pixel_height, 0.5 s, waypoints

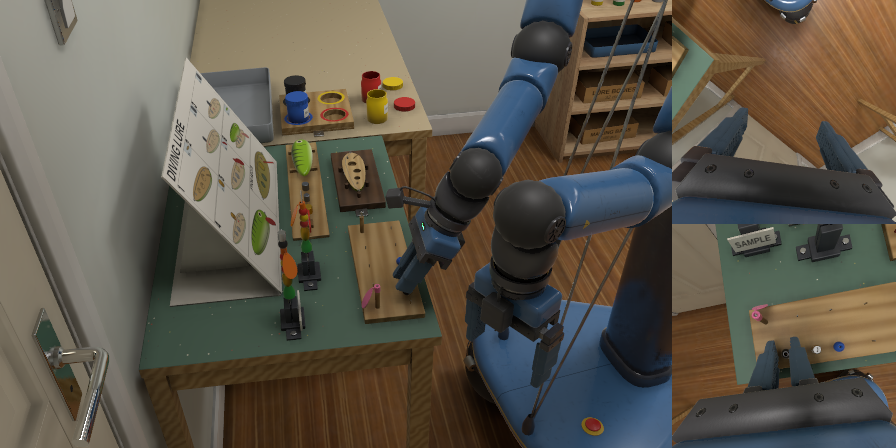R 74 768 826, -47 88 -4, -10 0 100, 19. L 187 682 590, 0 100 0, 65 0 -76, 94. Camera 814, -3 62 79, 100 5 0

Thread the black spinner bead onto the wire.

R403285030500500500492 L506350132
